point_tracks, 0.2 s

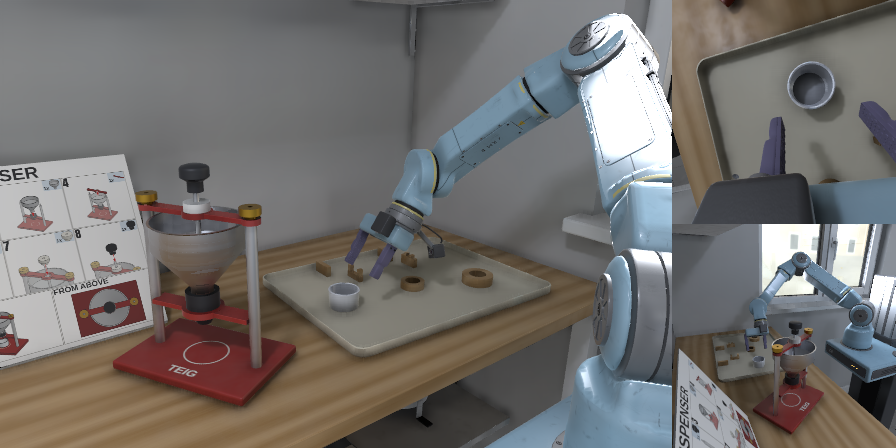R 68 81 957, -49 87 -3, -51 -26 82, 70. Base. Camera 441, 1 -95 -30
0: (407.4, 209.2, 0.961)
1: (389.4, 278.3, 0.920)
2: (359.7, 261.4, 0.994)
base: (0.000, 0.000, 0.000)

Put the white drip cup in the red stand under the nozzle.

0: (399.6, 214.2, 0.959)
1: (381.2, 283.6, 0.919)
2: (352.1, 266.3, 0.992)
